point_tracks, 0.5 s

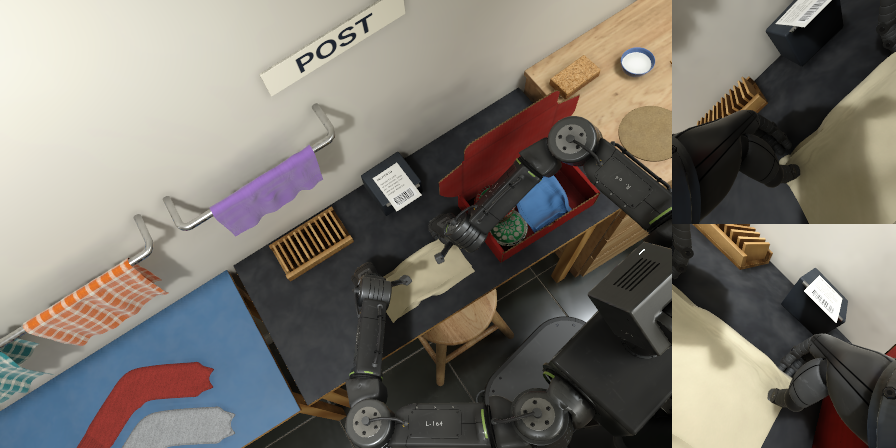R 271 43 1533, 23 47 85, -52 -68 52, 23, tips 13 22 105, 18 57 105, 3 57 105, -11 57 102, -23 59 92. L 104 151 1528, 30 42 86, 44 74 -52, 22, tips 12 -22 105, 18 -57 105, 3 -56 105, -11 -56 102, -23 -58 92. Base. Camera 1502, -19 -34 -92
0: (437.4, 217.3, 1.431)
1: (446.6, 245.8, 1.522)
2: (436.3, 234.1, 1.544)
3: (0.013, 0.022, 0.105)
4: (0.018, 0.057, 0.105)
5: (0.003, 0.057, 0.105)
6: (-0.011, 0.057, 0.102)
7: (-0.023, 0.059, 0.092)
10: (364.0, 265.1, 1.426)
11: (380.0, 288.9, 1.517)
12: (372.2, 275.9, 1.539)
13: (0.012, -0.022, 0.105)
14: (0.018, -0.057, 0.105)
15: (0.003, -0.056, 0.105)
16: (-0.011, -0.056, 0.102)
17: (-0.023, -0.058, 0.092)
base: (0.000, 0.000, 0.000)

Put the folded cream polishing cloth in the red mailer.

0: (433.3, 214.7, 1.406)
1: (444.8, 246.0, 1.493)
2: (430.7, 229.9, 1.523)
3: (0.012, 0.014, 0.105)
4: (0.018, 0.064, 0.105)
5: (0.003, 0.064, 0.105)
6: (-0.011, 0.065, 0.102)
7: (-0.024, 0.066, 0.092)
10: (360.0, 261.1, 1.402)
11: (378.0, 288.1, 1.490)
12: (367.0, 269.8, 1.520)
13: (0.012, -0.014, 0.105)
14: (0.018, -0.063, 0.105)
15: (0.003, -0.064, 0.105)
16: (-0.011, -0.065, 0.102)
17: (-0.023, -0.066, 0.092)
